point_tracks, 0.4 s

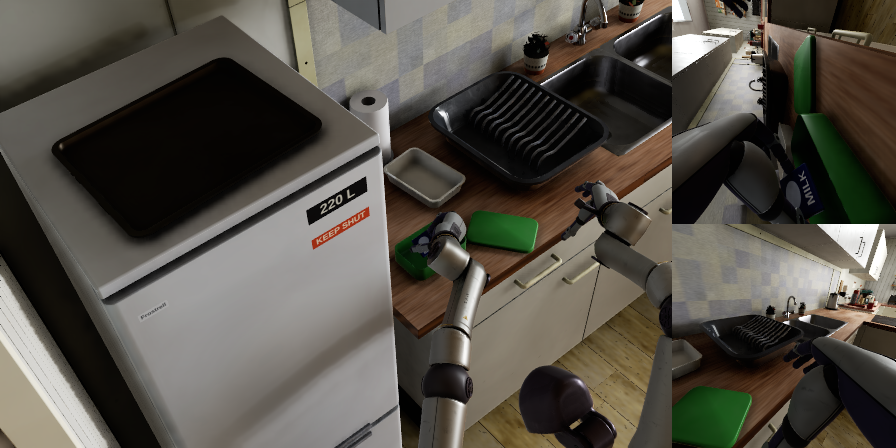R 570 -26 1809, -33 35 88, 45 -76 47, 106, tips 17 -19 132, 29 121 134, 6 123 134, -18 122 131. L 242 25 1891, -43 4 90, -71 61 -36, 39, tips 14 12 135, 22 -50 130, 6 -36 98, -11 -30 88. Camera 2396, -10 -69 -72
0: (605.8, 193.2, 1.704)
1: (565.3, 232.3, 1.780)
2: (581.0, 192.7, 1.839)
3: (0.017, -0.019, 0.132)
4: (0.029, 0.121, 0.134)
5: (0.006, 0.123, 0.134)
6: (-0.018, 0.122, 0.131)
10: (459.3, 231.7, 1.783)
11: (423.8, 240.3, 1.881)
12: (439.3, 225.8, 1.902)
13: (0.014, 0.012, 0.135)
14: (0.022, -0.050, 0.130)
15: (0.006, -0.036, 0.098)
16: (-0.011, -0.030, 0.088)

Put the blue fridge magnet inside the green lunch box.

0: (605.7, 193.1, 1.704)
1: (565.4, 232.4, 1.780)
2: (581.0, 192.8, 1.839)
5: (0.005, 0.123, 0.134)
6: (-0.018, 0.123, 0.131)
10: (455.6, 240.4, 1.819)
11: (422.8, 246.5, 1.920)
12: (434.3, 235.7, 1.936)
13: (0.015, 0.005, 0.137)
14: (0.022, -0.045, 0.128)
15: (0.005, -0.036, 0.098)
